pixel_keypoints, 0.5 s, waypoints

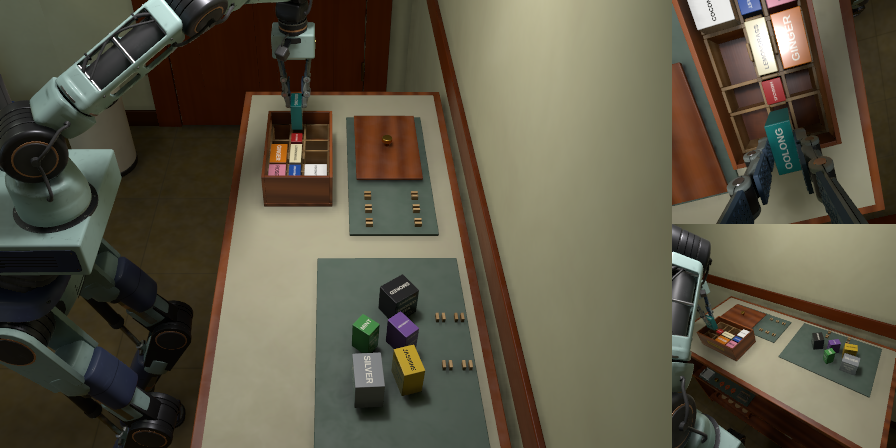R -95 -302 1605, 0 71 70, -100 0 -1, 25. Base. Camera 1077, 1 -71 -71

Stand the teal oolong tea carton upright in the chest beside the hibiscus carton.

R458255508467321508453321508 B500500500
